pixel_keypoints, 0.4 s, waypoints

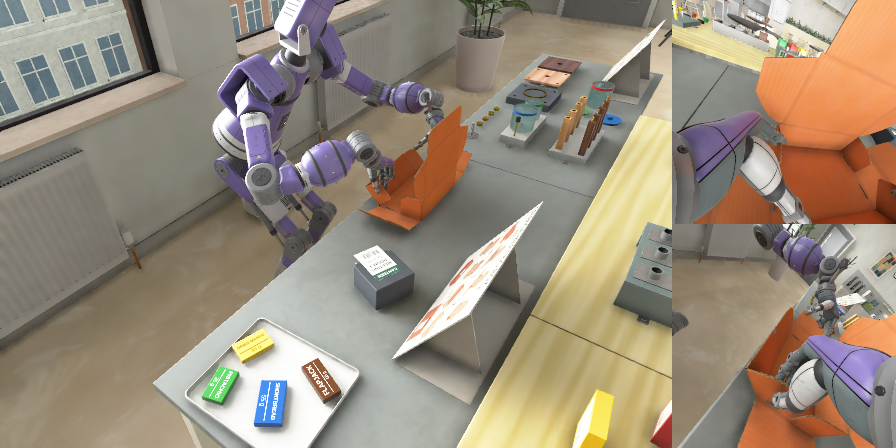R 144 -119 1495, 13 82 56, 58 -52 63, 13, tips 16 32 125, 24 61 126, 6 59 126, -10 40 66. L 339 -242 1624, -48 87 -10, -85 -43 31, 96, tips 15 18 121, 22 -95 127, 5 -103 126, -10 -40 66. Base. Camera 925, -3 -78 -62

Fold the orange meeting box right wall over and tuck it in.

R540394501542446504545442498t499509500i500490500m500491500r500500501 L611355502580388502609408503t500500500i493495499m503503501r500500500
